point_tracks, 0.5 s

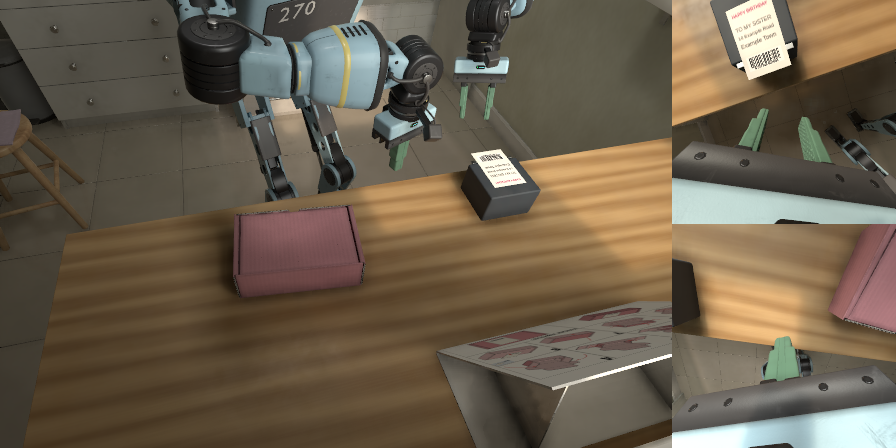R 120 -123 815, -4 65 76, -80 44 -41, 0. L 326 -261 958, 4 86 51, -95 -12 28, 43. Base. Camera 683, 3 -64 -77
0: (405.2, 110.4, 0.724)
1: (398.9, 159.9, 0.819)
2: (391.4, 163.6, 0.811)
10: (480.7, 57.7, 0.896)
11: (459.6, 111.4, 0.967)
12: (487.8, 112.6, 0.949)
base: (0.000, 0.000, 0.000)

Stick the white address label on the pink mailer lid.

0: (405.1, 110.4, 0.724)
1: (398.7, 159.9, 0.819)
2: (391.3, 163.6, 0.811)
10: (470.9, 62.1, 0.921)
11: (466.5, 117.5, 0.970)
12: (487.8, 114.2, 0.932)
